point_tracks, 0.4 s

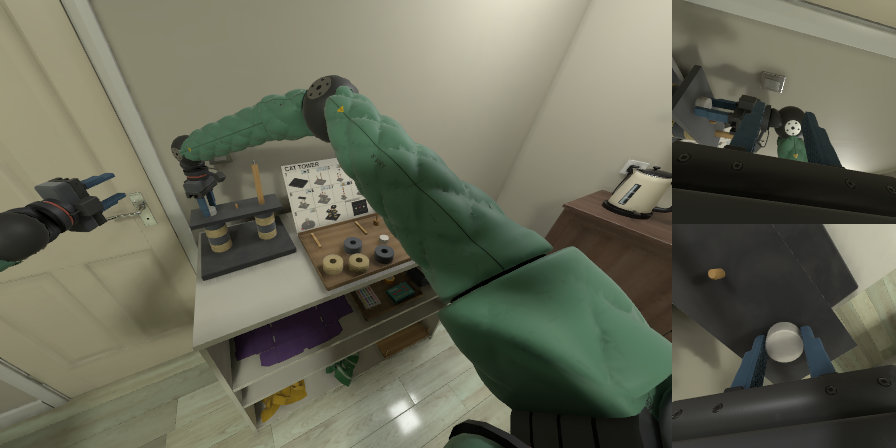R -448 -51 796, -1 83 56, -2 56 -83, 39. L -564 -94 566, 6 -57 82, 1 -82 -57, 44. Base. Head -22 34. Camera 1468, 1 -82 -57
0: (197.8, 176.9, 0.728)
1: (212.9, 204.6, 0.820)
2: (204.9, 213.0, 0.772)
10: (61.2, 210.4, 0.467)
11: (104.5, 173.8, 0.548)
12: (118.5, 197.0, 0.584)
base: (0.000, 0.000, 0.000)
head: (-0.388, 0.595)

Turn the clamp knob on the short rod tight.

0: (197.9, 177.0, 0.730)
1: (214.3, 203.7, 0.828)
2: (203.4, 214.3, 0.766)
10: (61.3, 210.3, 0.467)
11: (104.6, 173.8, 0.548)
12: (118.6, 196.9, 0.584)
head: (-0.386, 0.595)
